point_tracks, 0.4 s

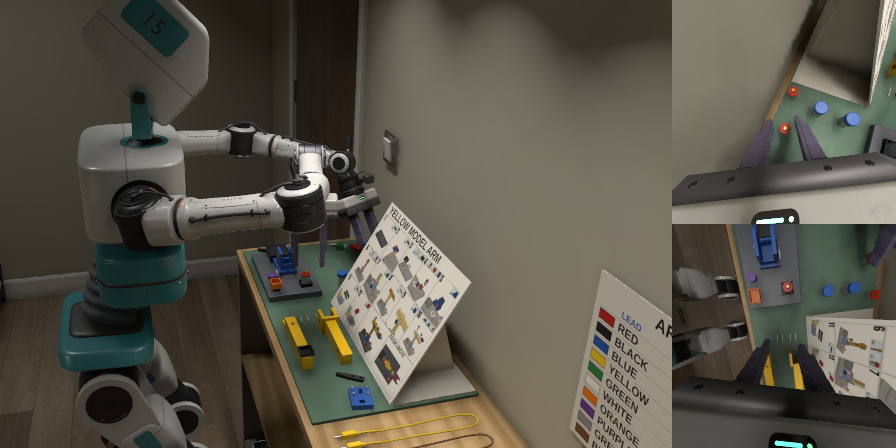R -64 88 1655, -2 91 40, 100 1 3, 50. L 106 77 1884, 34 94 4, -68 27 -68, 40. Base. Camera 1706, 3 -91 -40
0: (308.4, 213.5, 1.606)
1: (293.2, 259.7, 1.654)
2: (322.7, 259.9, 1.656)
10: (358.9, 209.8, 1.879)
11: (366.7, 254.8, 1.864)
12: (380.9, 248.1, 1.904)
base: (0.000, 0.000, 0.000)

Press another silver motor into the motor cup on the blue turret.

0: (308.4, 213.5, 1.606)
1: (293.2, 259.7, 1.654)
2: (322.7, 260.0, 1.656)
10: (358.4, 212.8, 1.883)
11: (366.2, 257.7, 1.867)
12: (380.4, 251.0, 1.907)
